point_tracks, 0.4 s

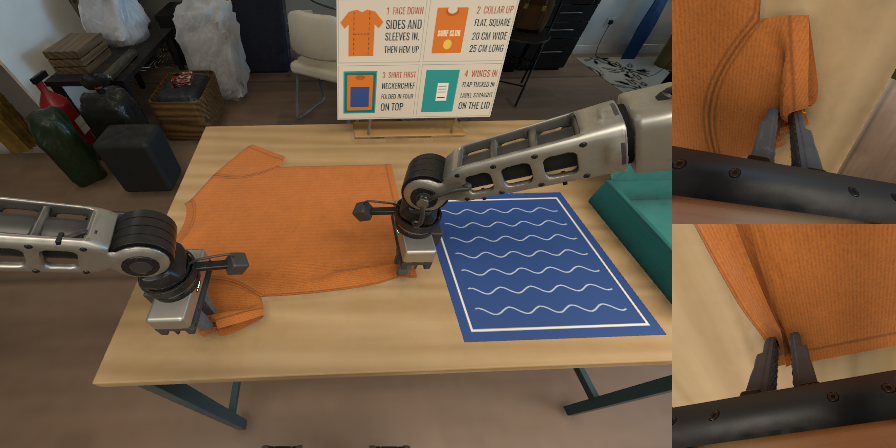R 125 77 564, 0 64 77, -3 -77 64, 15. L -217 156 497, 0 64 76, 3 76 -64, 15. Base. Head 0 50. Camera 1296, 0 -64 -77
0: (413.3, 223.0, 0.472)
1: (402.2, 271.5, 0.552)
2: (399.1, 255.9, 0.575)
10: (175.9, 280.7, 0.405)
11: (202.8, 326.5, 0.486)
12: (208.0, 306.3, 0.508)
base: (0.000, 0.000, 0.000)
head: (0.001, 0.873)

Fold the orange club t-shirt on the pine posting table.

0: (412.6, 221.2, 0.477)
1: (401.3, 268.1, 0.559)
2: (399.0, 256.3, 0.577)
10: (176.9, 278.0, 0.409)
11: (204.1, 321.2, 0.492)
12: (208.1, 305.7, 0.510)
head: (0.001, 0.876)
